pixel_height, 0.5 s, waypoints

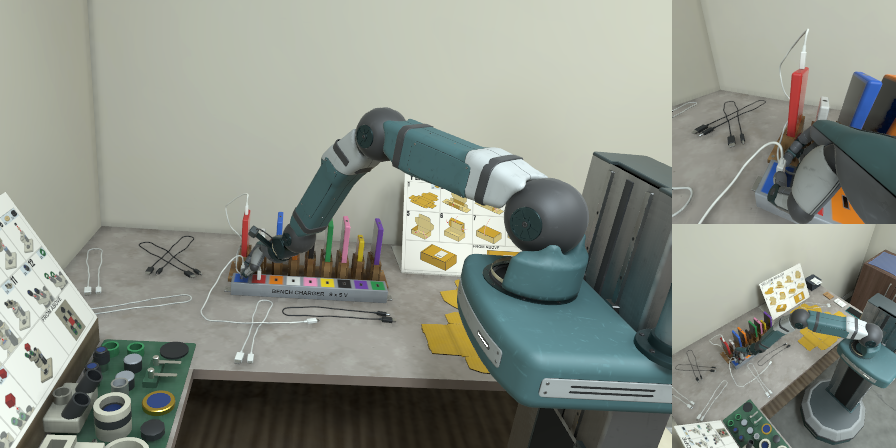R -176 659 1281, -60 80 -4, -4 2 100, 4, tips 18 33 107, 18 59 109, 6 45 63. Base. Camera 707, 4 37 93, 100 -10 0

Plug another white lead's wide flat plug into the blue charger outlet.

R241273045508491493496t503528480i506473478m500500500 B500500500
